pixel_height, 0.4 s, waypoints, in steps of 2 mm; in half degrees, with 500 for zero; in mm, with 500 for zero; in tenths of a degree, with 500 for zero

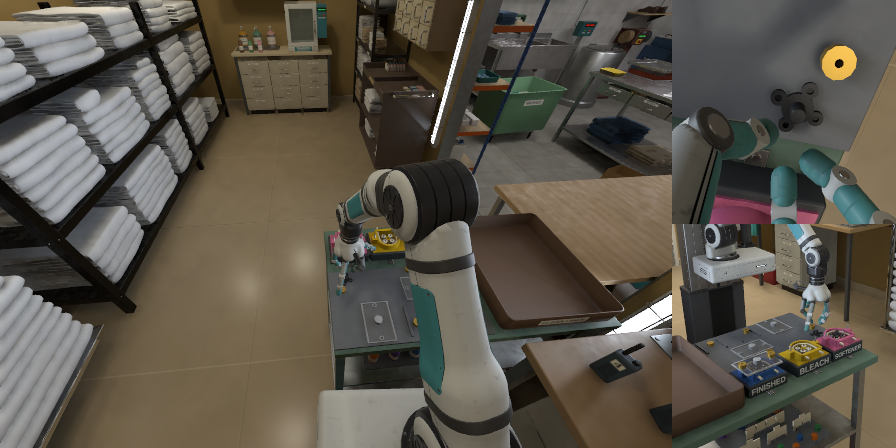R 45 749 556, 1 100 0, -82 0 58, 22, tips 0 -20 147, 113 -37 129, 11 15 147, -11 15 146, -113 -37 129. Base. Camera 1673, 0 70 72, 100 0 0

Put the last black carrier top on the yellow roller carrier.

R345269457500499501499t500501500i500500500m500500500r500500500l500500500 B500500500
